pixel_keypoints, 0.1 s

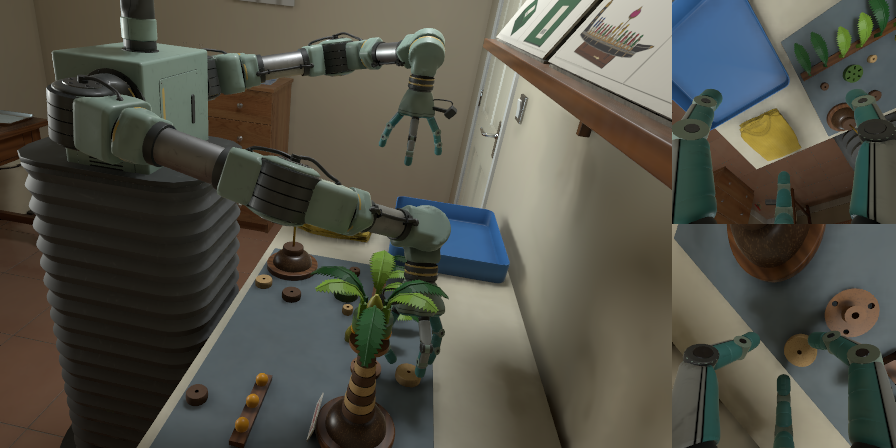R 142 249 865, -7 99 8, -12 -9 99, 63, tips 0 -40 147, 34 19 146, -34 19 146. L 184 -183 1182, -10 90 43, -18 41 -89, 142, tips 0 82 147, 71 -41 147, -71 -41 147. Base. Camera 648, 10 -90 -43

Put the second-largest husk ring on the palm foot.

R579621511580729515569704507t500501500i500500500m500500500 L580317500 B500500500
